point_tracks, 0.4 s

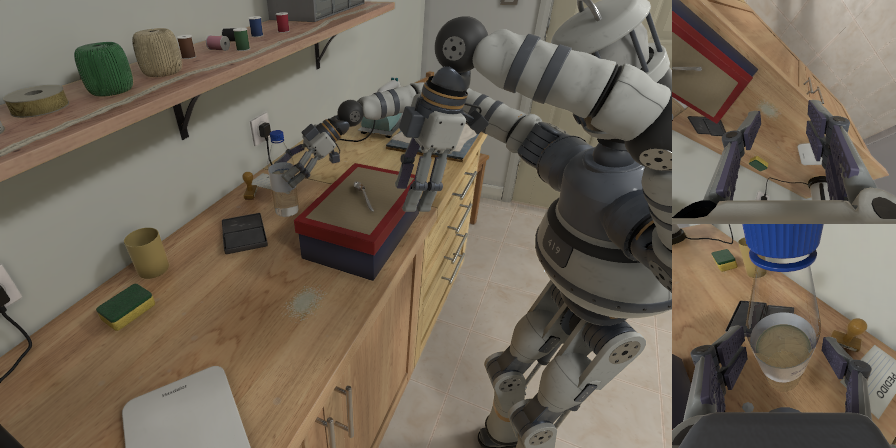R -136 -140 1145, -76 65 6, -38 -51 77, 89. L 123 -56 708, -19 78 59, 25 62 -74, 55. Camera 652, -5 -82 -57
0: (317.8, 140.3, 1.139)
1: (289.9, 179.2, 1.103)
2: (277.9, 162.1, 1.188)
10: (433.4, 121.2, 0.637)
11: (418.7, 202.1, 0.680)
12: (401.6, 176.4, 0.736)

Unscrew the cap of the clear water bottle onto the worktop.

0: (313.1, 144.3, 1.139)
1: (285.0, 183.3, 1.104)
2: (273.4, 165.9, 1.188)
10: (433.3, 121.1, 0.637)
11: (418.7, 202.0, 0.681)
12: (401.6, 176.3, 0.736)
